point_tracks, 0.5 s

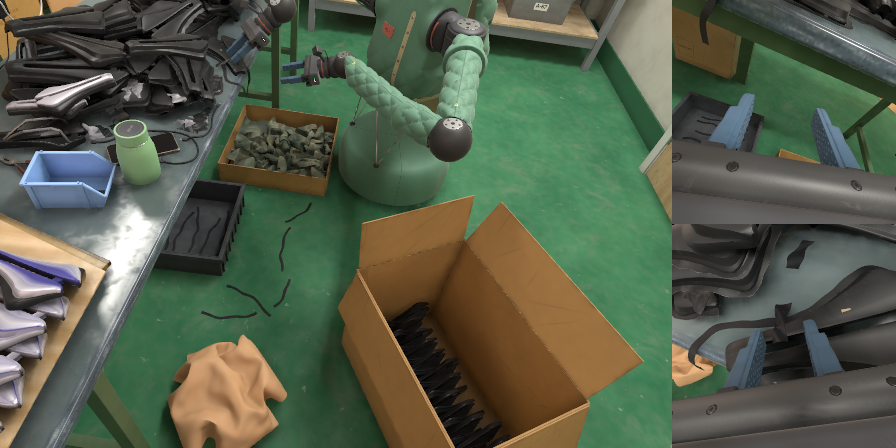R -322 -530 1447, -76 62 21, -40 -69 60, 41. L -173 -511 1571, -98 9 17, 3 -82 57, 60. Camera 1506, 9 -67 -73
0: (260.0, 27.1, 1.422)
1: (234.9, 58.6, 1.428)
2: (229.7, 49.5, 1.465)
10: (318.6, 67.9, 1.550)
11: (285.3, 65.6, 1.593)
12: (283.1, 80.6, 1.548)

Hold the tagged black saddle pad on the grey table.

0: (257.5, 26.0, 1.416)
1: (232.4, 58.0, 1.425)
2: (227.3, 48.6, 1.460)
10: (318.5, 68.0, 1.549)
11: (285.2, 65.8, 1.593)
12: (283.0, 80.7, 1.547)
